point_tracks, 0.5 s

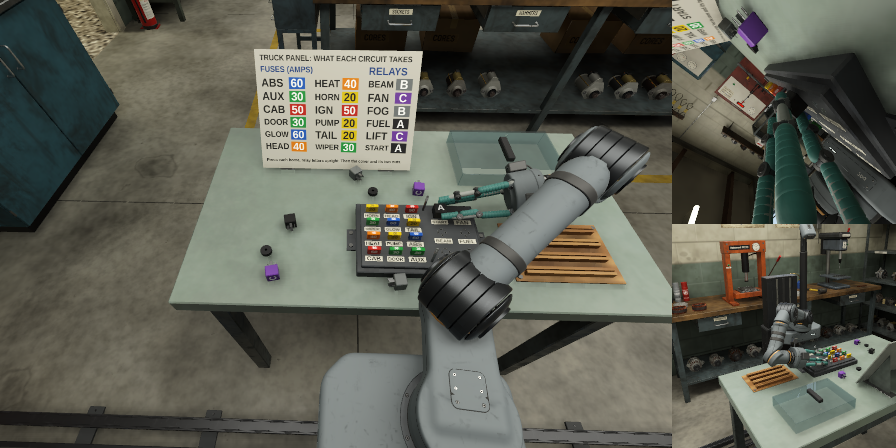R 259 -43 749, -95 16 26, 30 57 77, 32. Base. Head 2 54. Camera 645, 0 -59 -81
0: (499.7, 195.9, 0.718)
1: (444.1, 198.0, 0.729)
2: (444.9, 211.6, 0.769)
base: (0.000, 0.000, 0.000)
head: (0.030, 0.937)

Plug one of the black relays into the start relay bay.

0: (499.9, 195.8, 0.717)
1: (444.2, 195.5, 0.721)
2: (445.0, 213.2, 0.773)
head: (0.028, 0.936)
